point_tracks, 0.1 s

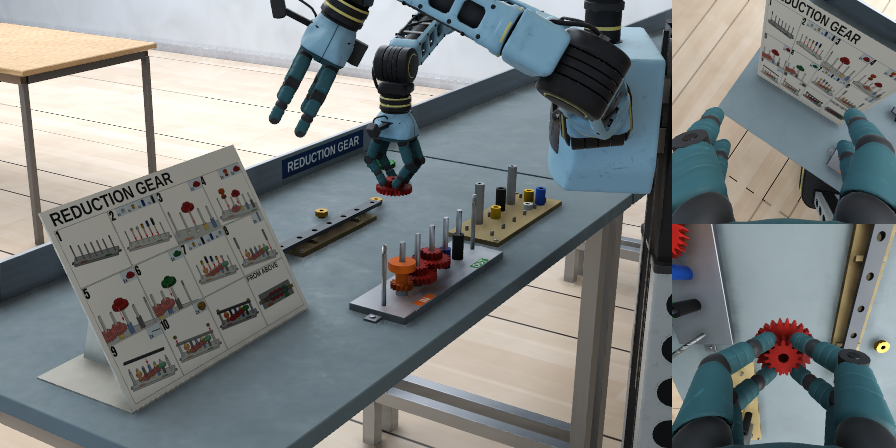R 112 -88 2026, 0 94 35, -84 -19 51, 12, tips 19 -15 129, 19 14 129, -19 14 129, -19 -15 129. L -58 -154 1419, -47 83 31, 3 -34 94, 112, tips 19 66 131, 19 -66 131, -19 -66 131, -19 66 131. Base. Camera 733, 0 -94 -34
0: (394.3, 116.4, 1.984)
1: (400.6, 178.7, 2.018)
2: (386.0, 175.9, 2.034)
3: (0.019, -0.015, 0.129)
4: (0.019, 0.014, 0.129)
5: (-0.019, 0.014, 0.129)
6: (-0.019, -0.015, 0.129)
10: (333.6, 29.0, 1.382)
11: (295.0, 97.2, 1.481)
12: (288.6, 120.2, 1.357)
13: (0.019, 0.066, 0.131)
14: (0.019, -0.066, 0.131)
15: (-0.019, -0.066, 0.131)
16: (-0.019, 0.066, 0.131)
base: (0.000, 0.000, 0.000)

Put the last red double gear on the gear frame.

0: (410.5, 117.1, 1.926)
1: (414.0, 180.9, 1.961)
2: (404.6, 179.2, 1.972)
3: (0.019, -0.004, 0.125)
4: (0.019, -0.003, 0.121)
5: (-0.019, -0.004, 0.121)
6: (-0.019, 0.004, 0.121)
10: (333.6, 29.1, 1.382)
11: (295.1, 97.2, 1.481)
12: (288.6, 120.3, 1.357)
